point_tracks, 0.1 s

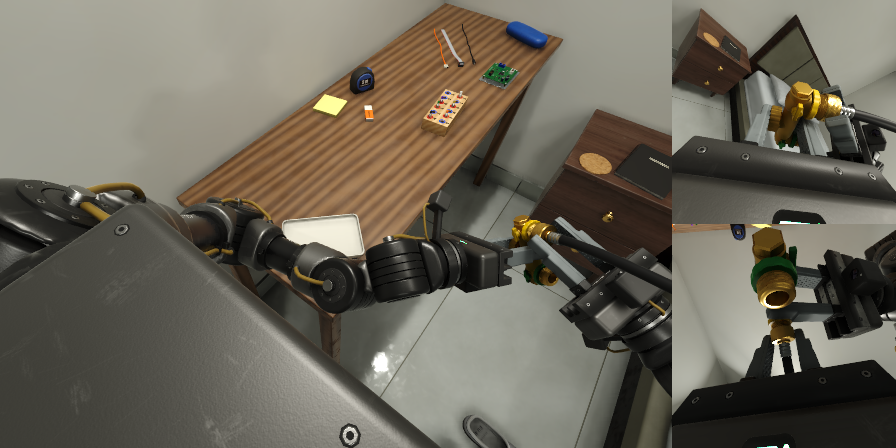R 280 16 464, -57 -71 41, -81 57 -13, 30. L 279 34 521, 96 -13 26, 28 20 -94, 36. Camera 644, 0 -59 -81
0: (633.2, 309.7, 0.414)
1: (563.1, 224.3, 0.467)
2: (535.1, 246.5, 0.460)
10: (453.7, 259.5, 0.490)
11: (540.2, 251.6, 0.495)
12: (510.4, 241.7, 0.548)

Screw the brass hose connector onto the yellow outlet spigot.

0: (611.5, 323.2, 0.406)
1: (554.8, 233.6, 0.465)
2: (542.7, 237.1, 0.460)
10: (453.9, 259.0, 0.490)
11: (530.2, 247.5, 0.512)
12: (519.5, 244.0, 0.530)
